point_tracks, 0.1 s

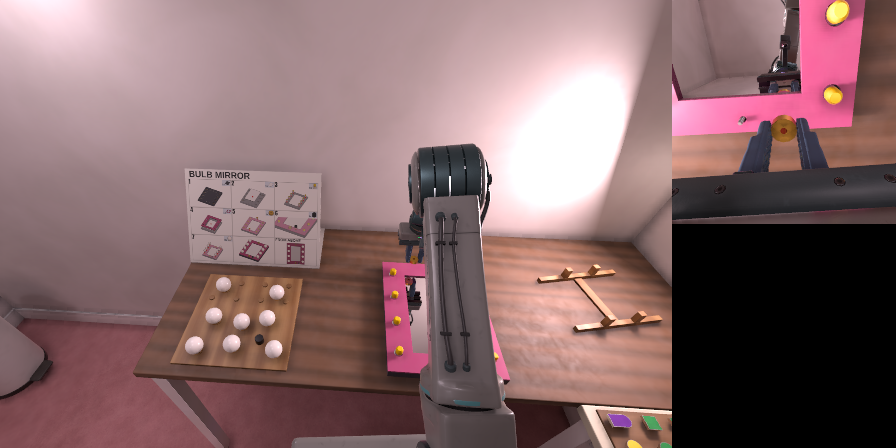R 231 100 935, 1 75 67, -100 -3 4, 24. Base. Camera 782, 0 -75 -67
0: (420.0, 226.9, 0.855)
1: (420.6, 257.0, 0.934)
2: (405.5, 256.6, 0.936)
base: (0.000, 0.000, 0.000)

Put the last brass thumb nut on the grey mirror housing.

0: (438.4, 224.8, 0.854)
1: (433.2, 255.1, 0.933)
2: (426.2, 254.7, 0.934)
